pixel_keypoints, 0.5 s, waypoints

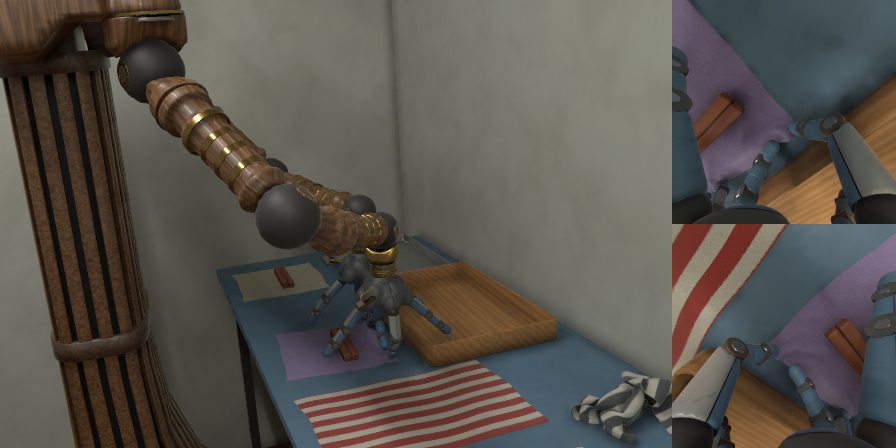R 121 285 1592, 8 96 26, -25 -23 94, 28, tips 0 -24 179, 145 0 159, 0 24 179, -146 0 157. L 80 239 1768, 8 96 26, -25 -24 94, 28, tips 0 24 179, 146 0 157, 0 -24 178, -144 0 160. Base. Camera 725, -8 -96 -26

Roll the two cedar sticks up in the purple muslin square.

R548615501555694499547680503t500499501i502500499m500500500r500500500 L528577501527636503534648499t500500501i500500500m500500500r497500497
